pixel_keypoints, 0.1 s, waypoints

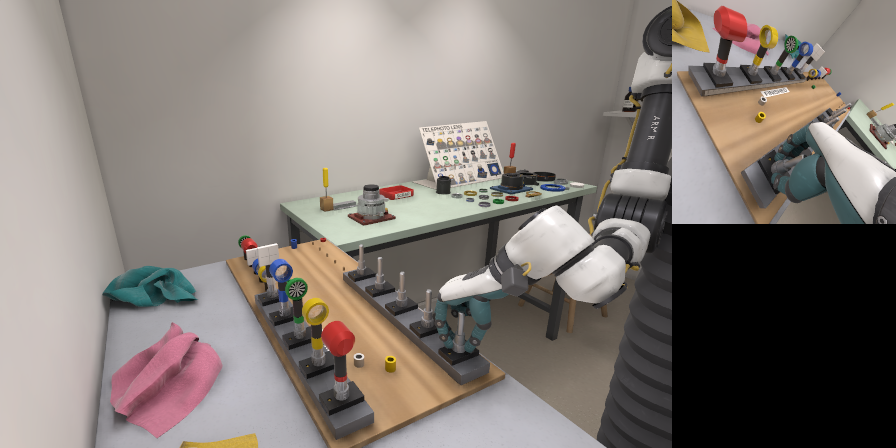R 201 190 630, 3 95 32, -80 -17 58, 14, tips 15 31 124, 23 60 126, 6 59 125, -10 43 56, -22 42 51. Base. Camera 459, -4 -94 -34

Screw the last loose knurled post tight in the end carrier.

R628573496626678499619667498t500513496i499493498m500493497r500500500l501499501 B500500500
